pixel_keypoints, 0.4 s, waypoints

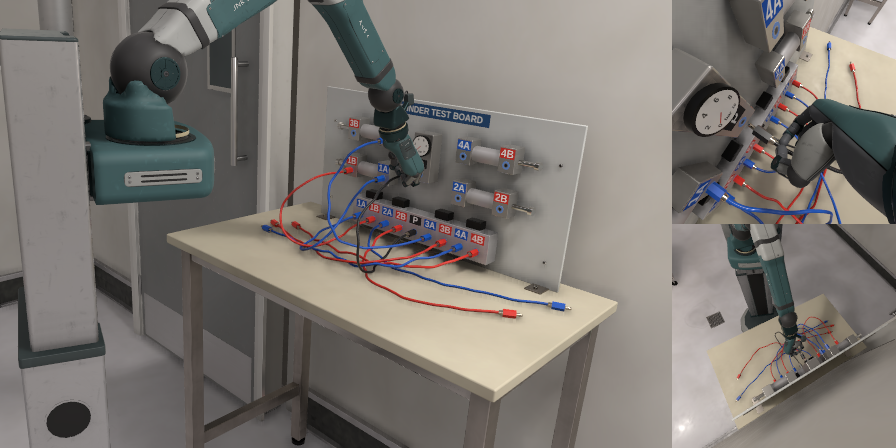R 154 -105 1495, -17 46 87, 62 74 -27, 0, tips 18 36 107, 19 50 108, 7 45 63. Base. Camera 1396, 5 -95 -31

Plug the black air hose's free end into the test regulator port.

R577390500560428500566437500t504525482i506478480m500500500 B500500500
